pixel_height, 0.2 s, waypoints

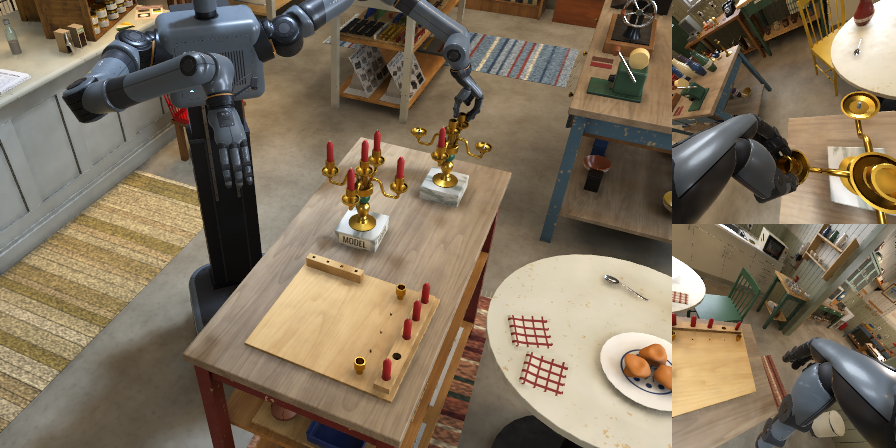R -226 781 1171, 0 100 0, 30 0 -95, 96, tips 17 -13 122, 29 106 123, 6 107 125, -18 107 121. L 410 964 1742, -29 95 -9, -94 -30 -18, 24, tips 17 -26 123, 25 -68 125, 6 -66 124, -14 -43 56. Base. Camera 1205, 0 63 78, 100 0 0

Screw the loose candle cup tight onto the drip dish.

R238165424t500500500 L461114241501457502504t500502500i500497500m500498500r500500500 B500500500
